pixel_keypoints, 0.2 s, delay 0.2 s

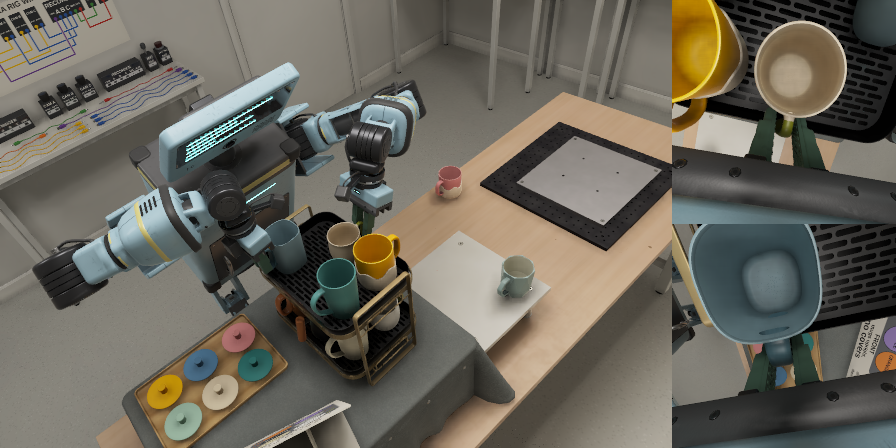R -153 83 1046, 23 65 73, 66 44 -61, 17. L 56 14 1075, -4 82 57, -66 -45 60, 19. Base. Camera 1237, -16 -70 -69

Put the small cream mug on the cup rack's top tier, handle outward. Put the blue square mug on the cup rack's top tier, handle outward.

R405504502420550506433569497 L530438501517501505534518497 B500500500
